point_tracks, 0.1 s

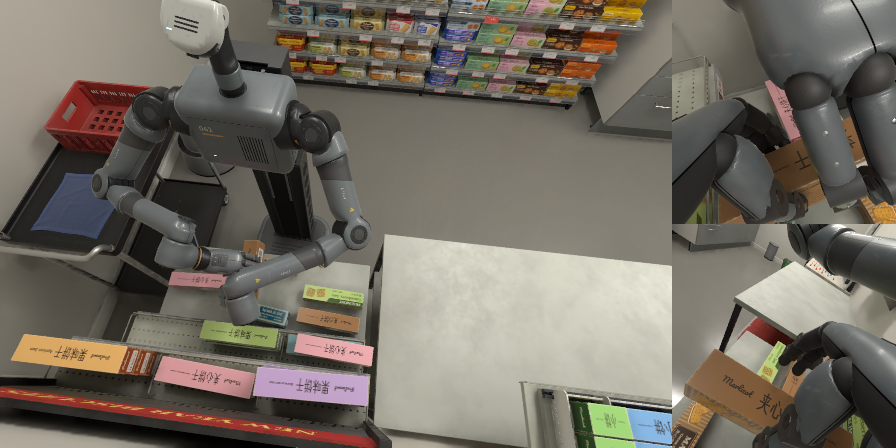R -289 122 1007, 13 31 94, 99 3 -14, 76, tips 17 1 124, 28 93 125, 6 93 125, -17 93 121. L -287 201 1025, 24 2 97, 97 -3 -24, 45, tips 17 -15 123, 26 -76 125, 6 -76 124, -15 -77 121. Base. Camera 1254, 1 -45 -89
0: (224.4, 254.1, 0.894)
1: (227.2, 261.8, 1.014)
2: (256.5, 263.3, 1.000)
3: (0.017, 0.001, 0.124)
4: (0.028, 0.093, 0.125)
5: (0.006, 0.093, 0.125)
6: (-0.017, 0.093, 0.121)
10: (222.0, 294.3, 0.908)
11: (253.3, 287.1, 1.017)
12: (234.6, 286.6, 1.032)
13: (0.017, -0.015, 0.123)
14: (0.026, -0.076, 0.125)
15: (0.006, -0.076, 0.124)
16: (-0.015, -0.077, 0.121)
base: (0.000, 0.000, 0.000)

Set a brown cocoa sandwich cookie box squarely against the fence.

0: (228.8, 255.7, 0.918)
1: (231.5, 263.1, 1.037)
2: (259.4, 264.7, 1.024)
3: (0.017, 0.003, 0.124)
4: (0.028, 0.091, 0.125)
5: (0.006, 0.090, 0.125)
6: (-0.017, 0.090, 0.121)
10: (221.9, 294.4, 0.908)
11: (251.0, 287.0, 1.018)
12: (236.6, 286.7, 1.030)
13: (0.020, -0.031, 0.121)
14: (0.025, -0.066, 0.124)
15: (0.006, -0.071, 0.123)
16: (-0.015, -0.075, 0.120)
